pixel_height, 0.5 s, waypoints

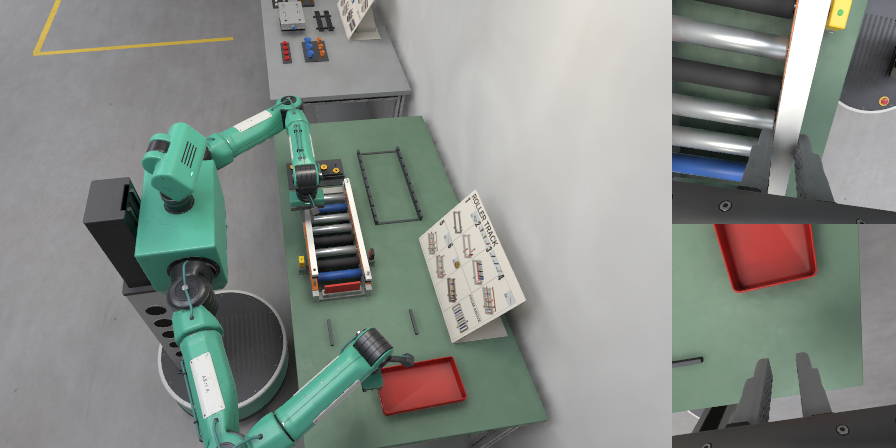R 113 1158 374, 0 100 0, 15 0 -99, 22. L -61 1193 934, 1 100 0, -99 1 -15, 19. Base. Camera 1350, 2 80 61, 100 -3 0

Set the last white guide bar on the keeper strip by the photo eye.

R364377191499501500500 L307221132501499501481 B500500500
